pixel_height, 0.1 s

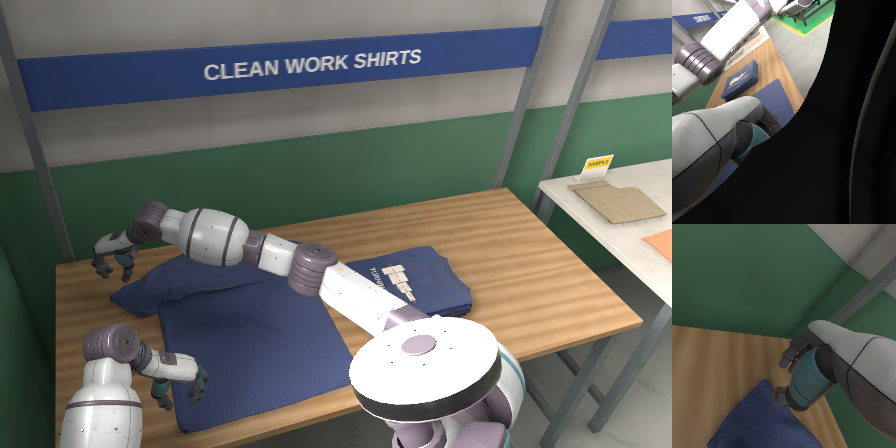R -546 1162 1171, -7 100 2, -97 -7 24, 36, tips 21 30 153, 30 86 154, 5 86 154. L -271 1153 764, 0 100 0, -90 -1 -43, 35, tips 21 -30 153, 30 -86 155, 6 -85 155. Base. Camera 1262, 5 62 78, 100 -8 0

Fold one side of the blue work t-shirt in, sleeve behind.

R115278080500501499501t500500500i500501500m500500500 L180404088500501500501t500500500i500500500m500500500 B500500500
